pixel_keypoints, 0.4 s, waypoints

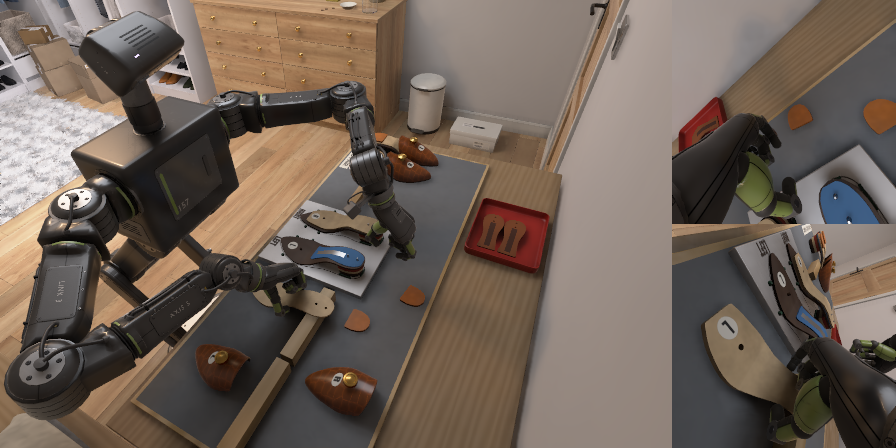R -93 177 905, 45 78 44, 47 -63 62, 30, tips 15 15 110, 15 78 111, 7 44 65, -10 41 58, -22 41 52. L 118 65 915, -16 63 76, -86 -46 20, 27, tips 16 -18 106, 16 -76 108, 6 -44 74, -9 -40 66, -22 -39 59. Base. Camera 775, -5 -72 -69

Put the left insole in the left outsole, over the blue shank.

R431550490454617496463600486t501511498i502490498m500501498r499502498l500501498 L564492500541534499557546501t500500500i500500500m500500500r500500500l500500500 B500500500
